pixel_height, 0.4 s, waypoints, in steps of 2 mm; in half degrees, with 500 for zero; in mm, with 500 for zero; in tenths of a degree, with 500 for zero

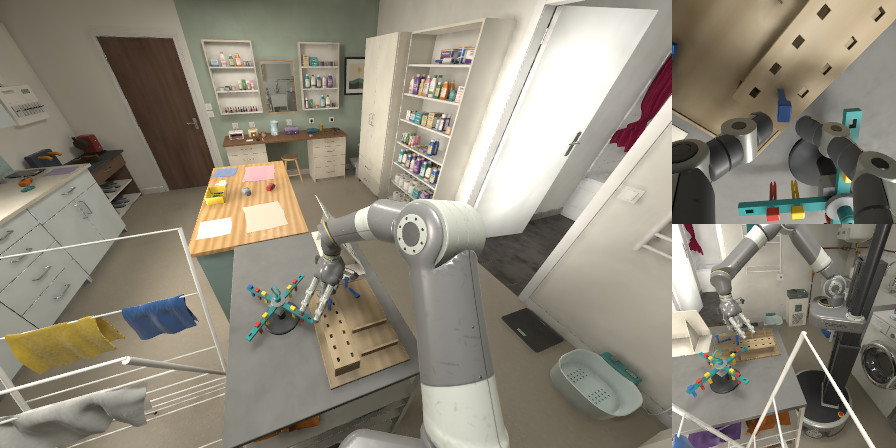R -23 707 535, -4 100 -7, -55 -8 -83, 19, tips 0 -22 175, 30 124 157, 0 20 178, -30 125 157. Base. Camera 1737, 0 58 81, 100 0 0

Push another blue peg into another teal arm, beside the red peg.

R328298500502502499501t500499500i500500500m500500500r500499500 B500500500
